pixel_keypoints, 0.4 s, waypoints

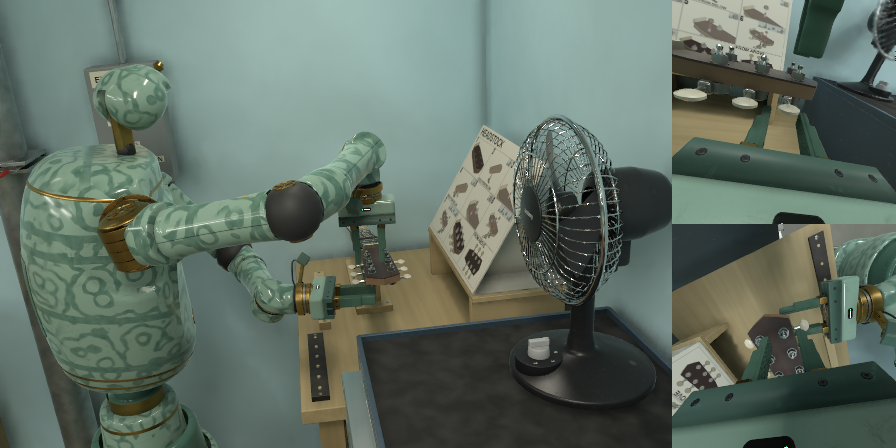R 69 64 1293, 9 94 32, -99 7 9, 36. L 70 146 1326, 99 -8 -9, -6 34 -94, 36. Base. Camera 735, -9 -94 -33

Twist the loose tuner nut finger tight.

R512436478537514489512528468 L440625521496625528496607527
